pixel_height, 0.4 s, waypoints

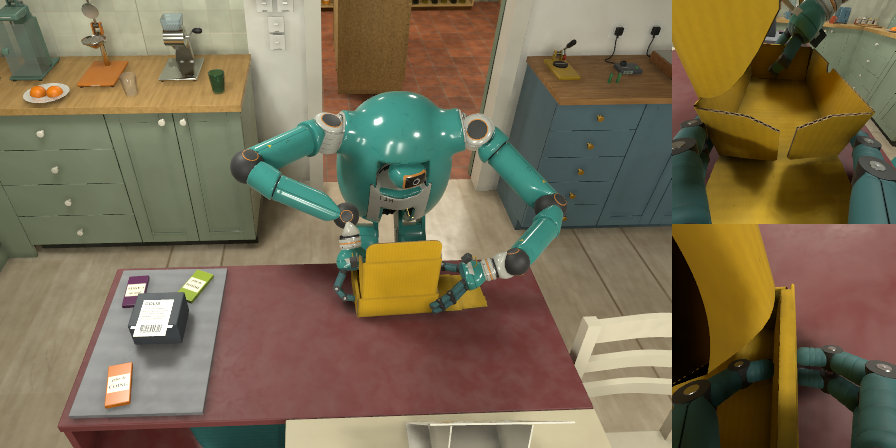R 68 1095 976, 16 79 -59, -99 10 -14, 18, tips 0 -17 128, 12 18 128, -12 18 130. L 267 1079 1017, -93 38 -1, -2 -2 100, 126, tips 0 77 145, 12 -78 145, -12 -80 144. Base. Camera 1113, 0 64 76, 100 0 0

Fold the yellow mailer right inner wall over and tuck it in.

R361302006499502503516t500491501i500509502m500507500 L429284035500501500498t500496502i500507503m500501501 B500500500
